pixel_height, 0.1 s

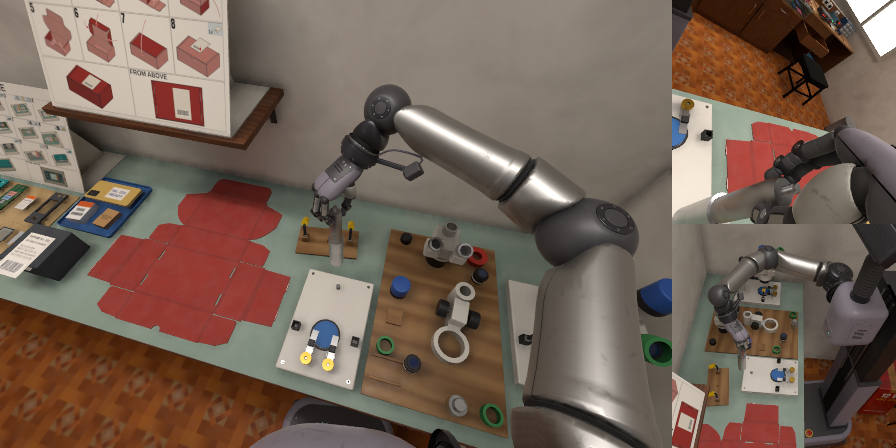R -2 415 323, 0 100 0, -87 0 -50, 18, tips 13 23 105, 20 52 106, 6 53 106, -9 36 47. Base. Camera 682, 0 81 59, 100 0 0

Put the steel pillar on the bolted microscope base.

R336227259500476500485t502522493i498488495m498489495r500500500 B500500500
